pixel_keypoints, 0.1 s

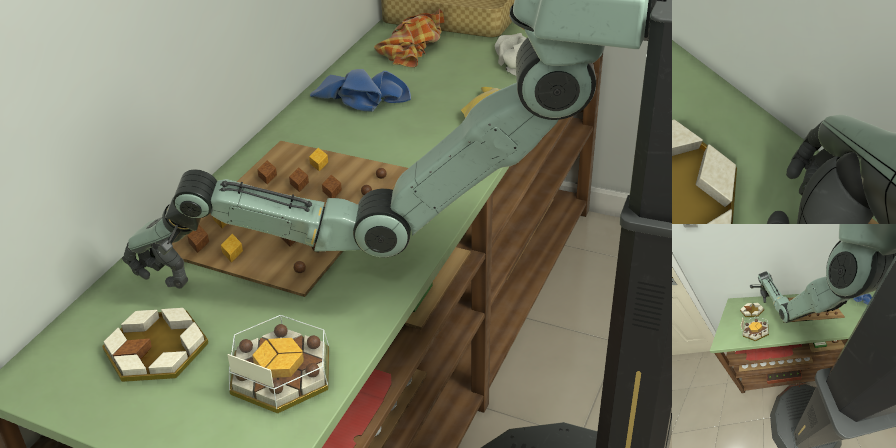R -351 115 1881, 8 81 58, -88 -22 43, 25, tips 22 25 129, 22 87 130, 8 52 90, -13 49 80. Base. Camera 1996, -8 -81 -58

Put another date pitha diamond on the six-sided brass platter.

R322490522344566520324557522t500500500i500499500m500500500r500500500 B500500500
